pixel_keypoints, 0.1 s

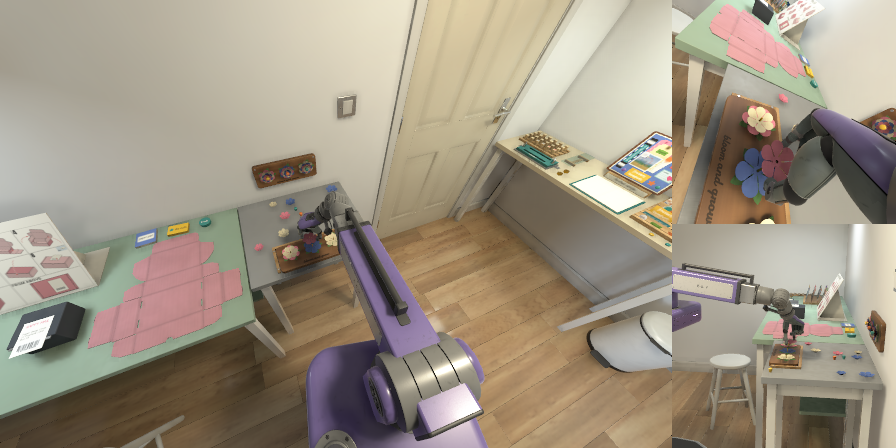R -111 54 914, 0 63 77, -99 -11 9, 29, tips 15 12 122, 15 76 123, 6 35 84, -9 31 76, -18 32 68. Base. Camera 816, 0 -64 -77

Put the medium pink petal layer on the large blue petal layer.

R471495502478523503469521502t501501501i500500500m500500500r500500499l501500501 B500500500
